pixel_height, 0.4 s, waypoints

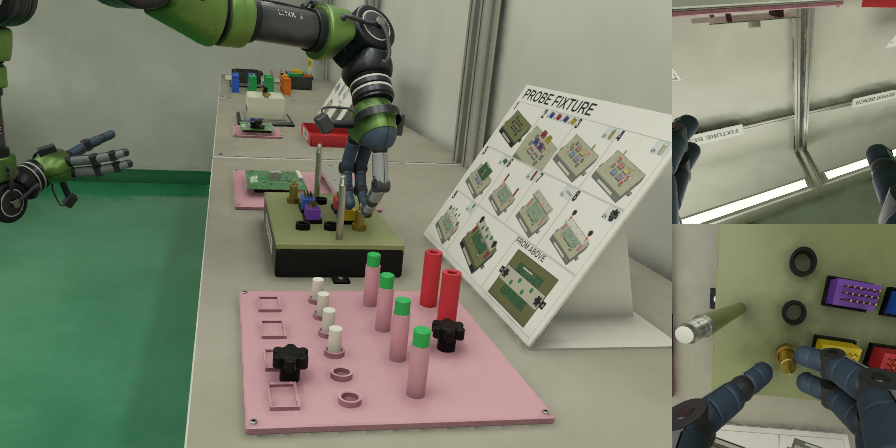R 54 240 942, -5 100 5, -40 -6 91, 17, tips 0 -18 145, 12 17 146, -12 17 146. L -413 246 1277, 86 -31 41, -47 -13 87, 126, tips 0 75 145, 12 -74 147, -12 -74 147. Base. Camera 325, 2 28 96, 100 -6 0

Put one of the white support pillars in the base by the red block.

R356160155500485499501t500500500i500500500m500500500 L114146079t500500500i500500500m500500500 B500500500
